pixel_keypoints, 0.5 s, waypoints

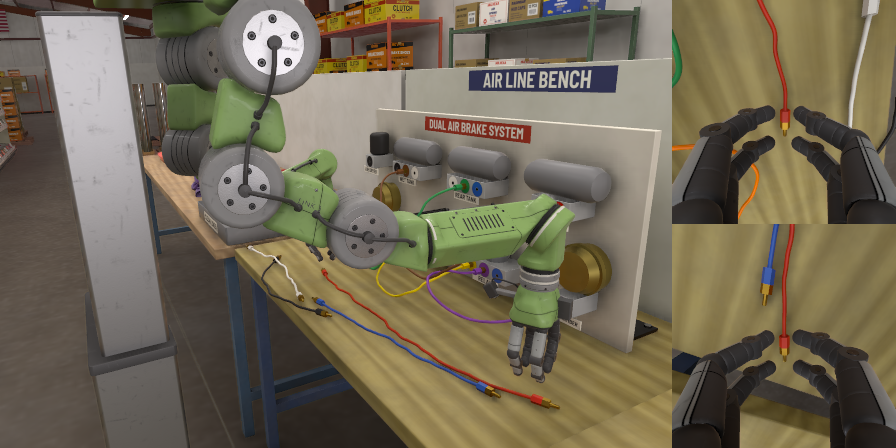R 333 242 866, 4 96 28, 62 -24 74, 18, tips 19 -17 146, 18 17 147, -18 17 146, -18 -17 146. L -31 85 1452, 4 96 28, -98 9 -17, 18, tips 19 17 147, 18 -17 147, -18 -17 147, -18 17 147. Base. Camera 1360, -4 -96 -28

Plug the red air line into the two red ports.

R683646533675745535683732529t500499500i500500500m500500500r500500500 L488509490486571491496569492i500500500m500500500r500500500 B500500500
